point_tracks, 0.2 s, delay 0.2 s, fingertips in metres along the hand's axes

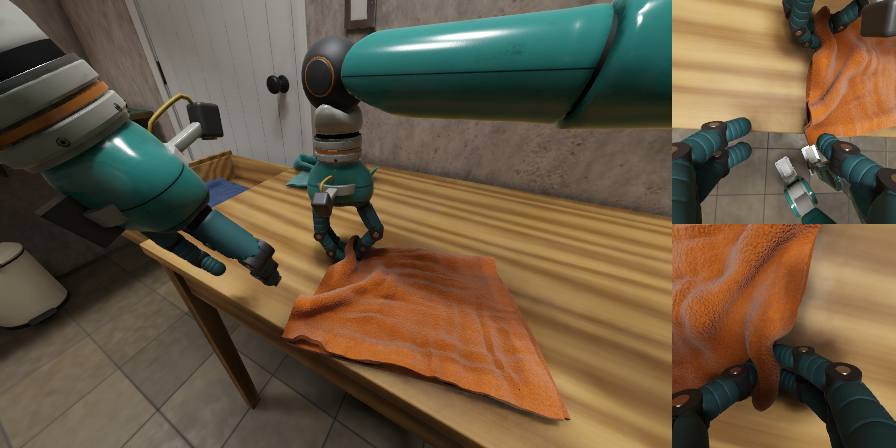R 11 43 362, 5 86 50, -97 -7 23, 4, tips 0 -24 144, 12 -3 145, -12 -1 145. L -97 42 232, 28 60 75, 87 16 -46, 54, tips 0 36 145, 12 -35 146, -12 -35 146. Base. Head 0 34. Camera 1060, 0 -83 -56
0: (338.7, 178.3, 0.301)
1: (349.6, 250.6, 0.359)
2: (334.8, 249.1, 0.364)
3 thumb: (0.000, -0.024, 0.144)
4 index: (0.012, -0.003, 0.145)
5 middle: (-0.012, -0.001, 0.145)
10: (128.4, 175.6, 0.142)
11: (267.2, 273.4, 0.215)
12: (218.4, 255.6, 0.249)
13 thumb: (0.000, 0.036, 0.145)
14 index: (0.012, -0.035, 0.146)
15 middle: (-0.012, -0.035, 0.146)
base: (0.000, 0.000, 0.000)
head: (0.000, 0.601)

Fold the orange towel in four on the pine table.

0: (348.8, 169.5, 0.319)
1: (354.9, 241.8, 0.372)
2: (343.2, 240.4, 0.377)
3 thumb: (0.000, 0.000, 0.134)
4 index: (0.012, -0.020, 0.134)
5 middle: (-0.012, -0.017, 0.135)
10: (128.7, 175.4, 0.143)
11: (267.5, 273.3, 0.215)
12: (218.4, 255.4, 0.249)
15 middle: (-0.012, -0.036, 0.146)
